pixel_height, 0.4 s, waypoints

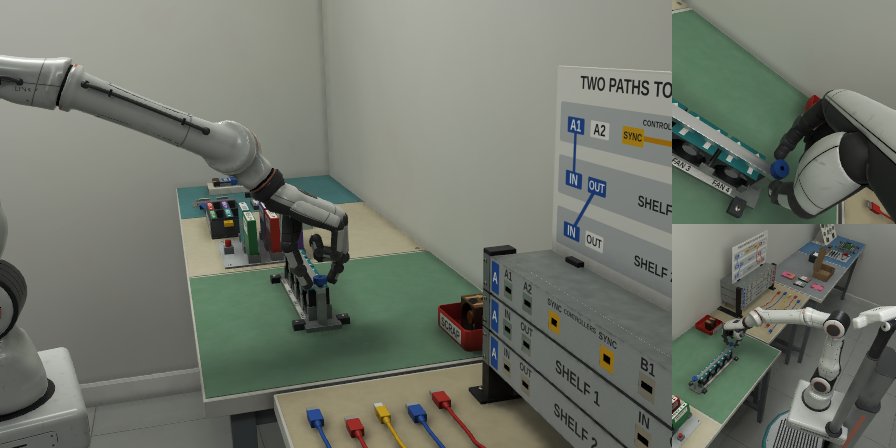R -48 428 1254, 4 100 2, 97 -4 24, 14, tips 16 41 176, 28 90 178, 9 62 100, -14 58 89, -30 57 80. Base. Camera 530, -1 25 97, 100 4 0

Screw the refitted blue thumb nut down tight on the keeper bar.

R319276102499500499486t491515499i509485499m500500499r500500500l500500500 B500500500
